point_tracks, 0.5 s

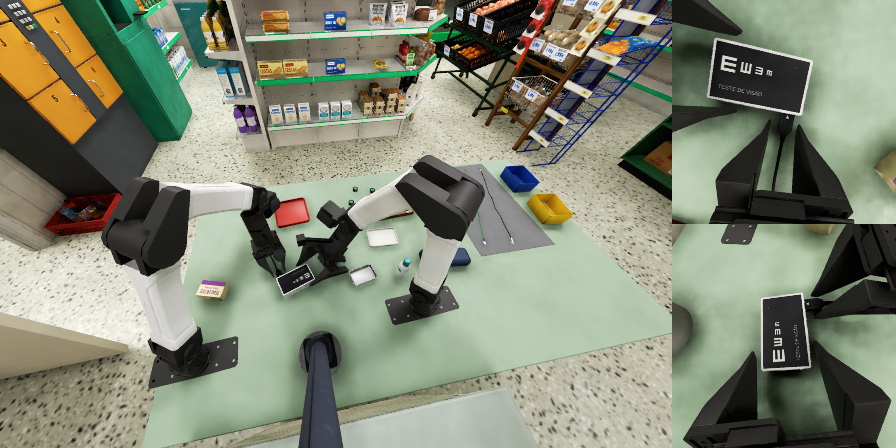R -89 144 659, -55 76 35, -58 -65 50, 75. L -174 142 675, 18 82 54, -87 40 -31, 33. Camera 1458, 0 -61 -79
0: (326.9, 242.3, 0.617)
1: (313.4, 284.6, 0.635)
2: (296.9, 260.1, 0.682)
10: (263.0, 239.0, 0.609)
11: (268.8, 274.2, 0.667)
12: (285.4, 266.1, 0.683)

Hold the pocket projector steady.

0: (326.9, 242.6, 0.620)
1: (311.9, 283.1, 0.640)
2: (297.7, 261.9, 0.681)
10: (263.2, 240.4, 0.608)
11: (270.0, 275.0, 0.666)
12: (285.0, 267.5, 0.681)
